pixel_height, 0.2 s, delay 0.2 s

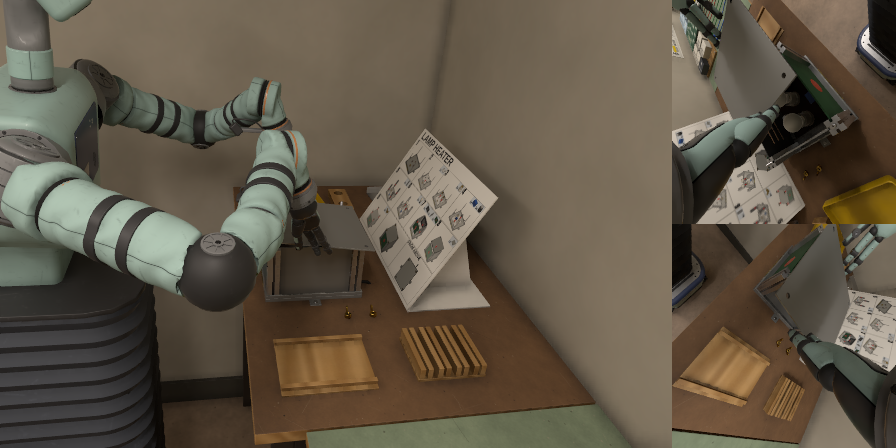R 5 512 841, 31 80 -51, 23 46 86, 24, tips 46 87 63, 22 117 81, 4 130 84. L -67 513 1200, 8 79 60, -55 -47 69, 23, tips 47 -87 63, 22 -119 83, 3 -127 87. Base. Camera 708, 4 46 89, 100 -8 0

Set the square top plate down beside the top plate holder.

R316282197501499501507t501500500i501511488m501504493 L288190197497502499507t501500500i503493490m502493492 B500500500
